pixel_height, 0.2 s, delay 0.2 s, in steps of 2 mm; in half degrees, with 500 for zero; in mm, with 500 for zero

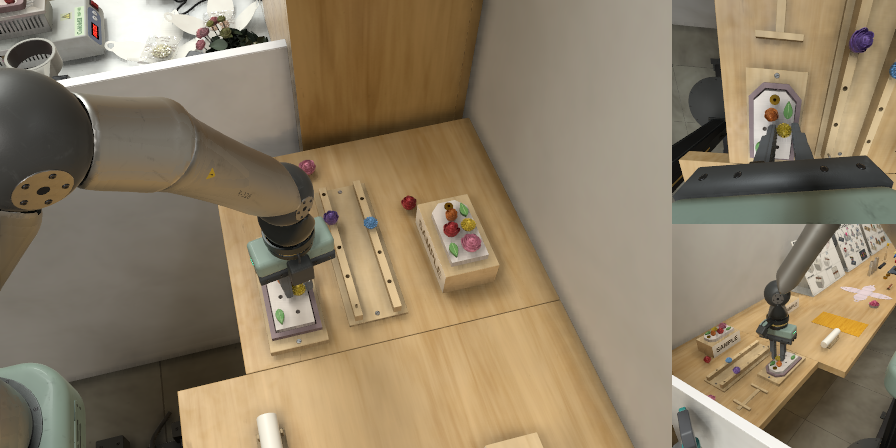R -87 839 477, 0 100 0, 92 0 40, 21. Camera 1684, -3 82 57, 100 4 0

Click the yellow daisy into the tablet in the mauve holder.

R297284422500500500514
